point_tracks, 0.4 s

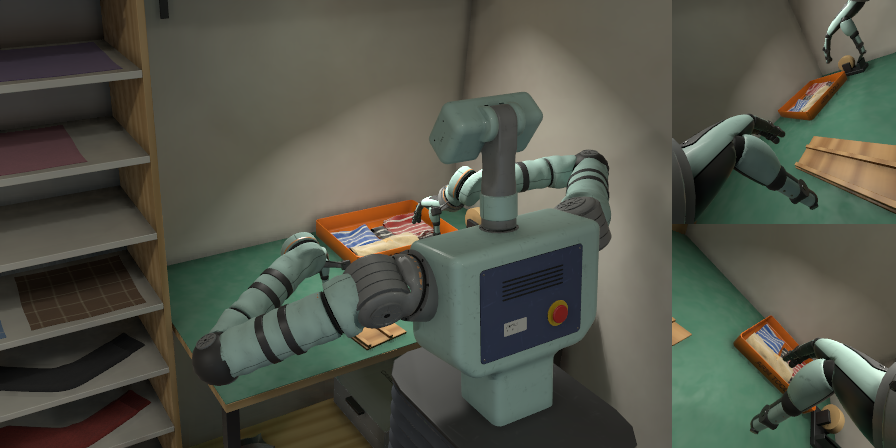R 223 13 1879, -10 83 54, -47 -52 71, 80, tips 12 -7 104, 18 86 105, 3 86 105. L -21 120 1696, 22 71 66, 8 67 -74, 80, tips 13 7 104, 18 -86 105, 3 -85 105. Base. Camera 1013, 2 -90 -44
0: (433.5, 186.6, 1.814)
1: (436.8, 239.2, 1.844)
2: (414.3, 217.9, 1.915)
3: (0.012, -0.007, 0.104)
4: (0.018, 0.086, 0.105)
5: (0.003, 0.086, 0.105)
10: (312.6, 239.3, 1.616)
11: (326.9, 293.5, 1.659)
12: (323.9, 261.3, 1.733)
13: (0.013, 0.007, 0.104)
14: (0.018, -0.086, 0.105)
15: (0.003, -0.085, 0.105)
base: (0.000, 0.000, 0.000)

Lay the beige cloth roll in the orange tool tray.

done
